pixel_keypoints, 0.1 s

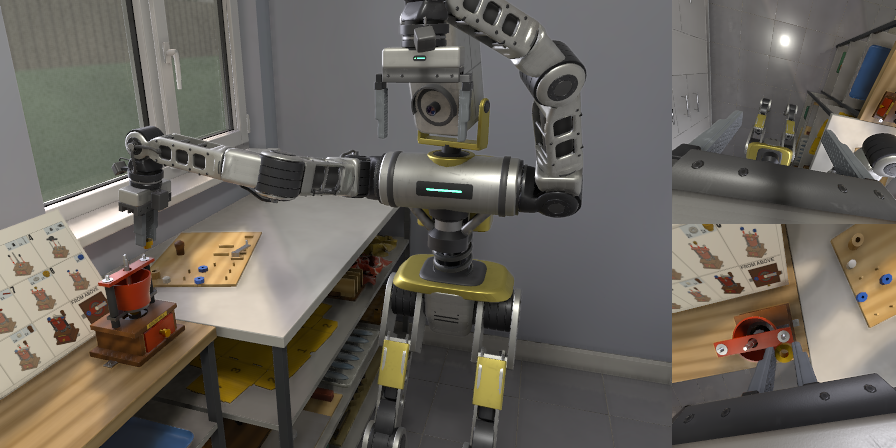R -407 29 1145, -14 91 38, 33 -32 89, 24. L 129 -140 807, 3 94 33, -93 -10 35, 110. Base. Camera 624, -3 -94 -33

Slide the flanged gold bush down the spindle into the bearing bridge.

R299436473294521478305512471 L586236500 B500500500
